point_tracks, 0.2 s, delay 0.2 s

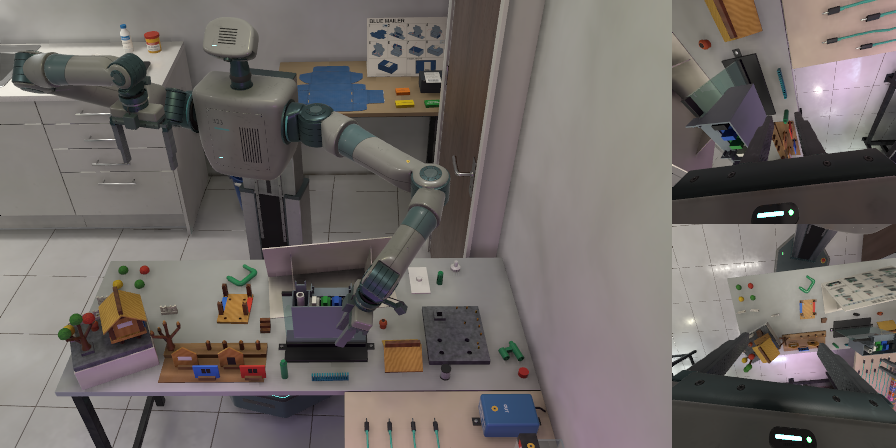R -498 -169 1658, 2 77 63, 96 15 -22, 128. L 14 290 1627, -35 61 71, -7 74 -67, 40. Base. Camera 1491, -2 -77 -63
0: (139.1, 120.7, 1.582)
1: (124.6, 156.5, 1.674)
2: (174.2, 163.5, 1.642)
10: (357.4, 310.0, 1.542)
11: (339.6, 343.2, 1.607)
12: (341.2, 323.8, 1.647)
base: (0.000, 0.000, 0.000)

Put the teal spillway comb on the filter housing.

0: (139.1, 120.6, 1.582)
1: (124.6, 156.5, 1.674)
2: (174.3, 163.4, 1.642)
10: (368.9, 332.4, 1.641)
11: (347.4, 365.1, 1.691)
12: (347.5, 347.3, 1.735)
